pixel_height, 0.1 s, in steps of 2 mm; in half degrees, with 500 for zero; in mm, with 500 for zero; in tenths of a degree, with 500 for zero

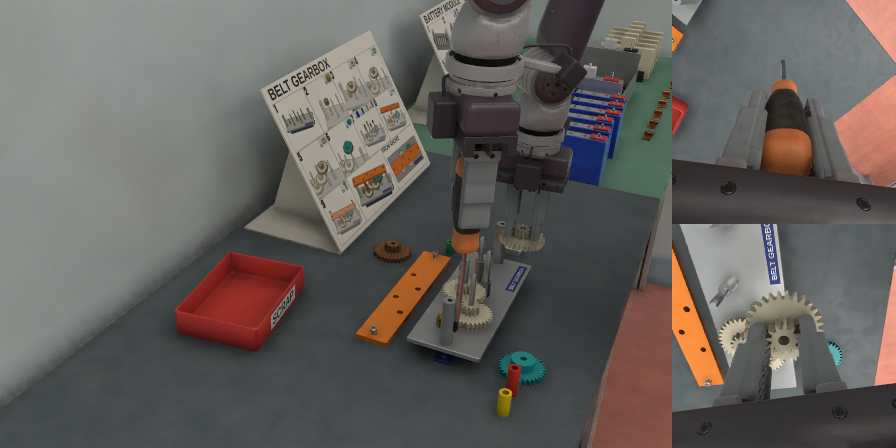R 277 544 1017, 0 100 0, 92 0 -39, 26. L 138 359 713, 0 100 0, 10 0 -100, 30. Base. Camera 1541, 1 47 88, 100 -2 0

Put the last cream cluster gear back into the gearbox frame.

R497231494500496501474 L467206591500500500491 B500500500
